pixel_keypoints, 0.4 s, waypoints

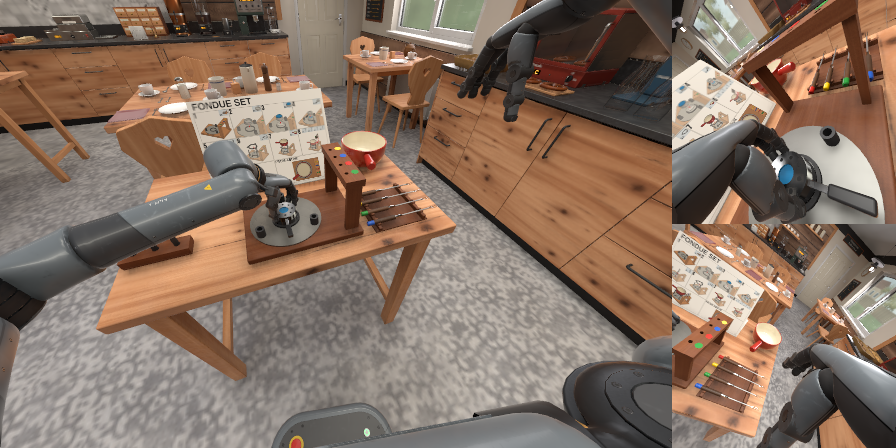R 260 -212 384, 0 70 71, -13 -71 70, 96, tips 17 -13 122, 29 106 123, 6 107 125, -18 107 121. L -147 -42 632, 1 70 71, -41 65 -63, 61, tips 17 -6 124, 27 -84 125, 6 -84 125, -14 -42 56. Base. Camera 1285, 0 -70 -71

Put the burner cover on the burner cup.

R693167500 L439422501438492497456463505t500504500i500496500m500496500r500501501 B500500500
